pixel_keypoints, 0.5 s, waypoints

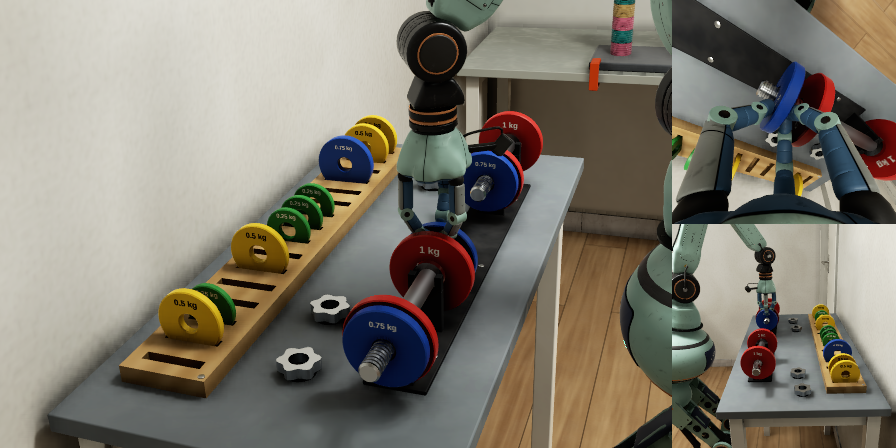R 132 14 1185, 7 90 42, -36 42 -83, 6, tips 0 -20 146, 5 4 145, -5 4 146. Base. Camera 635, -6 -91 -42

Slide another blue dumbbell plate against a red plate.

R596387500602506503595523497t500494500i505503500m495503500
